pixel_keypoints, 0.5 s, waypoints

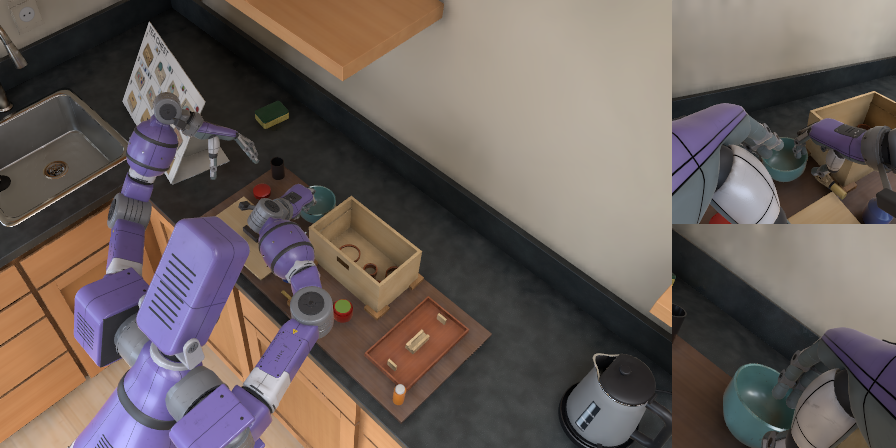R -95 -43 1913, 16 34 93, 55 -81 20, 30, tips 15 25 124, 24 70 125, 6 70 125, -10 41 66. L -262 -147 1813, 29 90 32, -87 38 -30, 96, tips 15 12 123, 21 -106 124, 4 -106 125, -13 -107 122. Base. Camera 1596, 1 -61 -79

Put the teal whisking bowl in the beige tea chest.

R458460523462495521473473521t500499500i500500500m500500500r500500501 L382348500
